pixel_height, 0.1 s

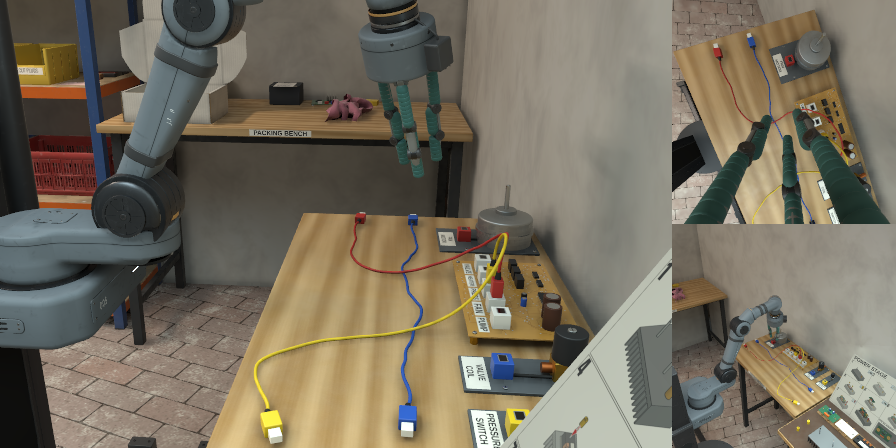R 122 224 914, 23 94 24, 92 -29 28, 39. Base. Camera 406, 0 34 94, 100 -1 0

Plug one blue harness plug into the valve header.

R415151183513510510500 B500500500
